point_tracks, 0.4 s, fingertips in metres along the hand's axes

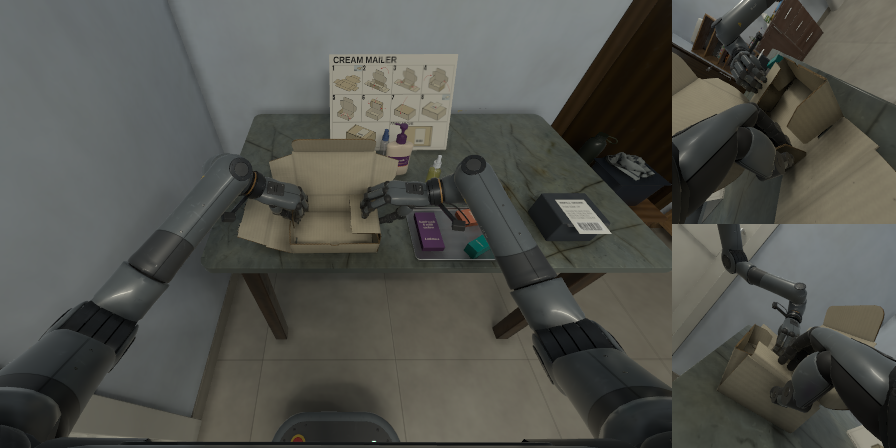R 100 -20 684, -55 46 69, -83 -37 -41, 37, tips 17 23 123, 26 76 125, 6 77 125, -15 71 121. L -111 -20 730, 13 42 90, -99 7 11, 0, tips 17 -37 122, 24 -50 123, 6 -52 124, -13 -55 120. Base. Head 0 50. Camera 1333, 0 -64 -76
0: (410.0, 188.9, 0.601)
1: (383.1, 219.2, 0.696)
2: (365.8, 210.6, 0.672)
3 thumb: (0.017, 0.023, 0.123)
4 index: (0.026, 0.076, 0.125)
5 middle: (0.006, 0.077, 0.125)
6 ring: (-0.015, 0.071, 0.121)
10: (280.2, 192.1, 0.622)
11: (290.3, 215.7, 0.731)
12: (297.6, 215.2, 0.728)
13 thumb: (0.017, -0.037, 0.122)
14 index: (0.024, -0.050, 0.123)
15 middle: (0.006, -0.052, 0.124)
16 ring: (-0.013, -0.055, 0.120)
base: (0.000, 0.000, 0.000)
head: (0.002, 0.871)

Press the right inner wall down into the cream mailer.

0: (409.6, 195.6, 0.593)
1: (394.7, 229.2, 0.702)
2: (358.1, 207.3, 0.671)
3 thumb: (0.017, -0.011, 0.122)
4 index: (0.029, 0.104, 0.125)
5 middle: (0.006, 0.104, 0.124)
6 ring: (-0.018, 0.103, 0.121)
10: (280.6, 193.5, 0.626)
11: (290.6, 216.9, 0.735)
12: (297.8, 216.4, 0.733)
13 thumb: (0.022, -0.068, 0.107)
14 index: (0.022, -0.030, 0.112)
15 middle: (0.006, -0.039, 0.117)
16 ring: (-0.013, -0.053, 0.119)
head: (0.002, 0.869)
